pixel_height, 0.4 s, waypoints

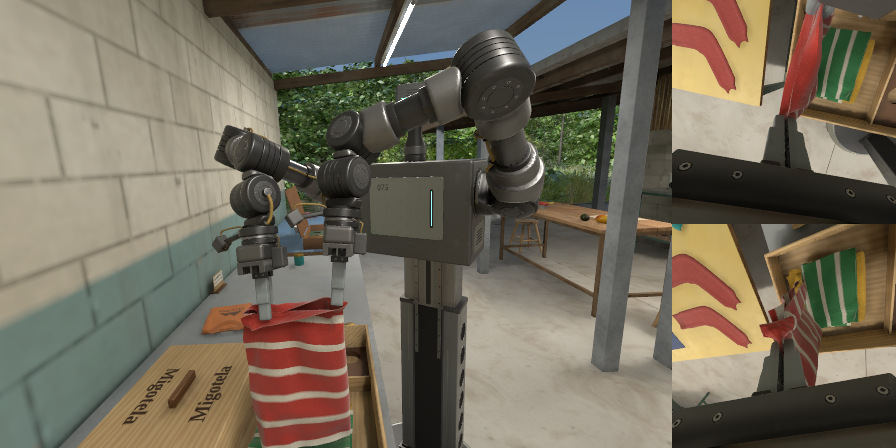R -138 255 525, 6 96 -26, 9 25 96, 3. L -10 229 512, -11 96 -25, 9 26 96, 2. Base. Camera 602, -1 19 98, 100 5 0

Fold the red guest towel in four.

R265311346500500500497 L337297373500500500503 B500500500
